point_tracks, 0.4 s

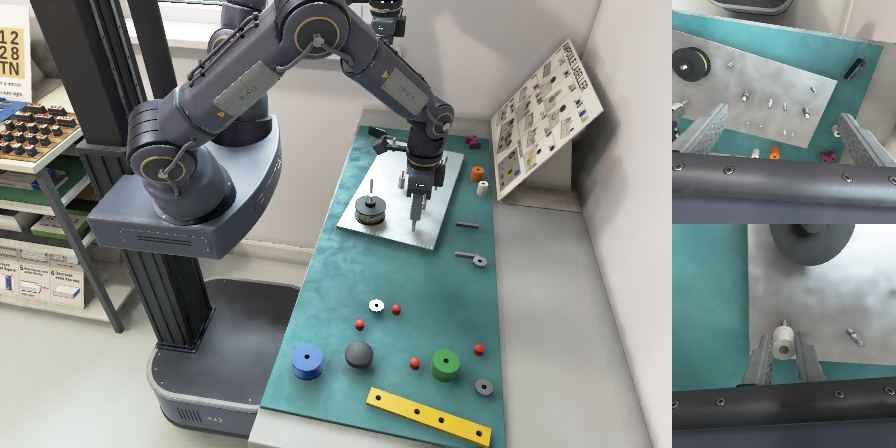R 171 -30 998, 0 75 66, 20 -65 74, 21. L 103 -353 1063, 0 75 66, 16 -65 74, 110. Base. Camera 714, 0 -75 -66
0: (422.0, 161.8, 0.919)
1: (414.6, 215.1, 0.983)
2: (416.0, 203.1, 1.013)
10: (384.0, 12.2, 0.984)
11: (382.8, 56.7, 1.111)
12: (377.8, 79.7, 1.014)
base: (0.000, 0.000, 0.000)

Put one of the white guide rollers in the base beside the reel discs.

0: (420.8, 168.9, 0.930)
1: (414.0, 218.0, 1.002)
2: (414.7, 212.0, 1.017)
10: (383.8, 12.1, 0.984)
11: (382.7, 56.7, 1.111)
12: (377.7, 79.7, 1.014)
